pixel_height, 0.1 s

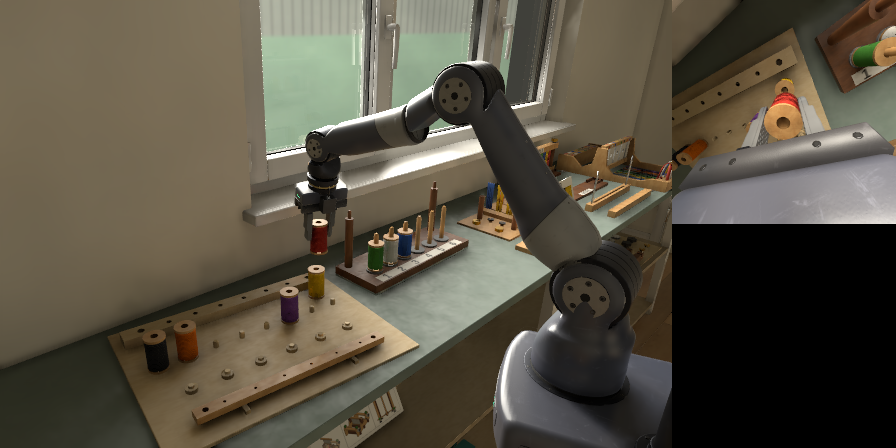R -38 465 1072, -8 98 16, 90 0 44, 41. Base. Camera 649, 0 38 92, 100 -1 0

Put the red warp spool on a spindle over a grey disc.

R335222194501513499490
